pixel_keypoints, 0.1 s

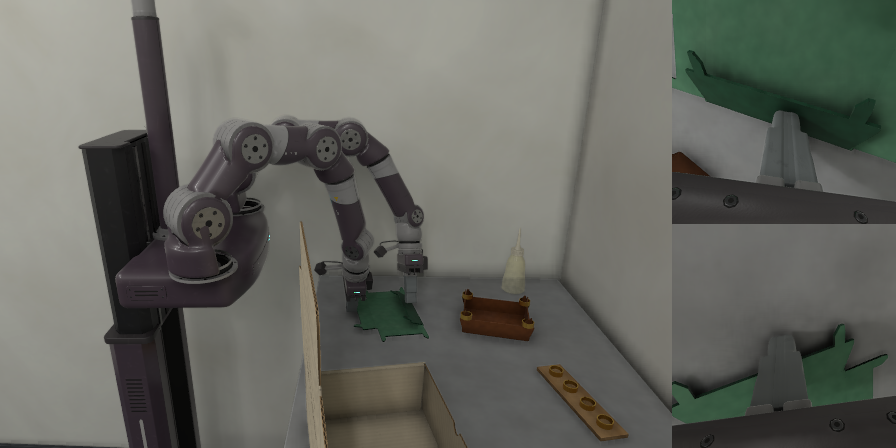R 42 222 1290, -5 78 62, -10 -62 78, 0. L 204 203 1312, 2 100 0, -11 0 99, 0. Base. Camera 658, -1 -94 -33

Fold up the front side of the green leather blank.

R519580482 L570548501570612501572614501 B500500500
